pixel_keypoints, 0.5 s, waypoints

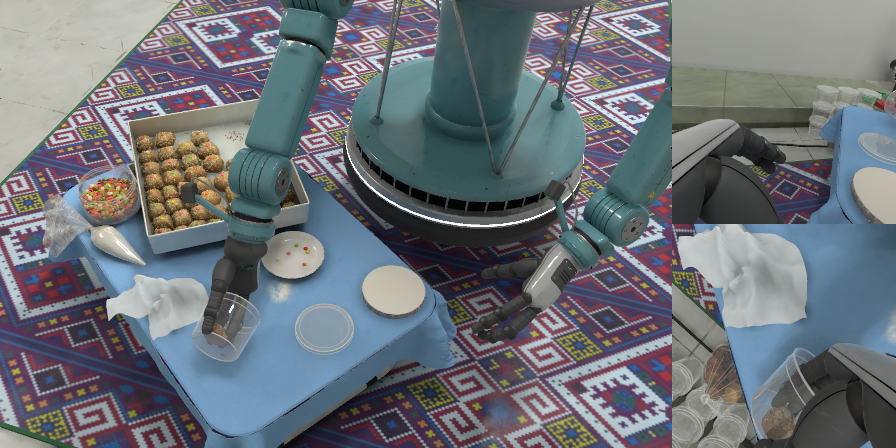R -168 146 941, -31 85 -42, 7 47 88, 30, tips 16 24 124, 21 69 125, 4 70 125. L 225 114 1027, -74 32 59, 24 -69 68, 95, tips 15 8 124, 21 -102 125, 4 -102 126. Camera 851, 2 -70 -72

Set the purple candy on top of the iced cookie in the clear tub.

R409544506374648510381662496t500506499i499497499m500496499 L722580500651572499644656502t500500501i500500500m500501500
